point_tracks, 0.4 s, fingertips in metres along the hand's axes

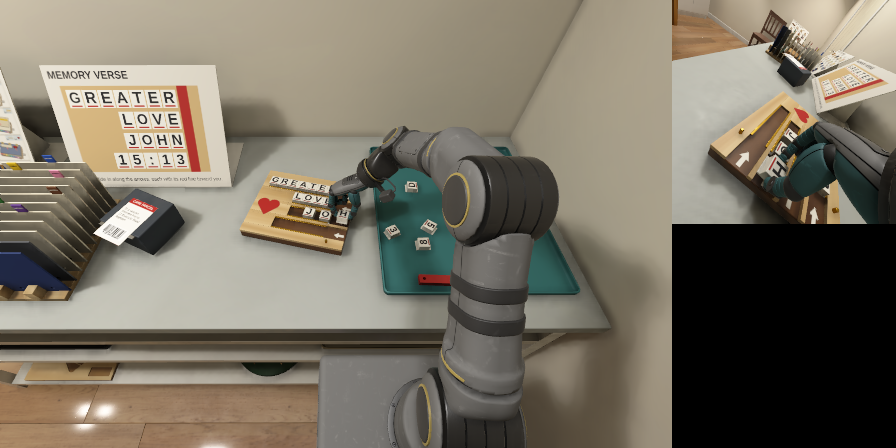R 15 -24 745, -4 72 69, -97 -19 14, 13, tips 13 20 105, 13 53 105, 6 37 53. Base. Head 0 53. Camera 633, 0 -61 -79
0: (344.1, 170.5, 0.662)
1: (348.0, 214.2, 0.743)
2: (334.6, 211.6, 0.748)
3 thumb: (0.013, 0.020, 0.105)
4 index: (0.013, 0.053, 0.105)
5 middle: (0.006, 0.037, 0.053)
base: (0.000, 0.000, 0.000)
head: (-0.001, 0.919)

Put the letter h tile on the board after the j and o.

0: (343.2, 174.3, 0.673)
1: (345.0, 215.5, 0.757)
2: (336.9, 214.0, 0.760)
3 thumb: (0.014, 0.033, 0.102)
4 index: (0.015, 0.042, 0.101)
